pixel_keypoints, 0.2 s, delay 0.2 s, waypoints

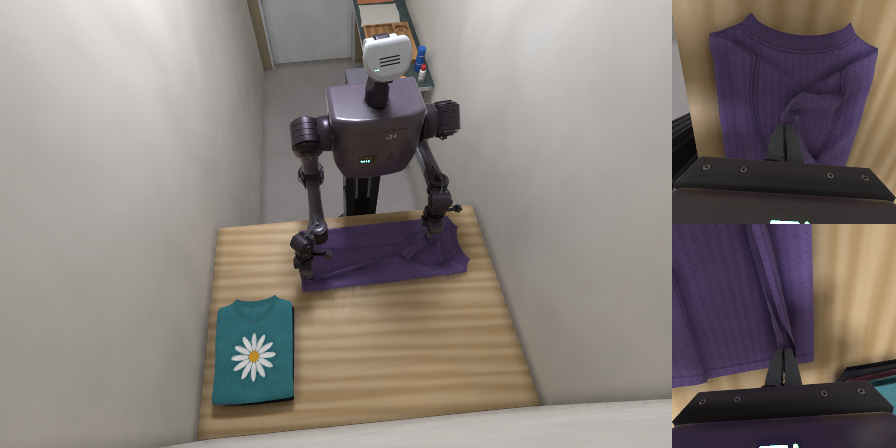R -108 202 1333, 4 63 77, 8 77 -63, 2. L 377 40 1371, 5 58 81, 9 81 -58, 2. Base. Camera 2075, -3 -50 -87

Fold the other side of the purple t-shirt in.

R468550507472573504472576509 L596492521590517525589515519 B500500500
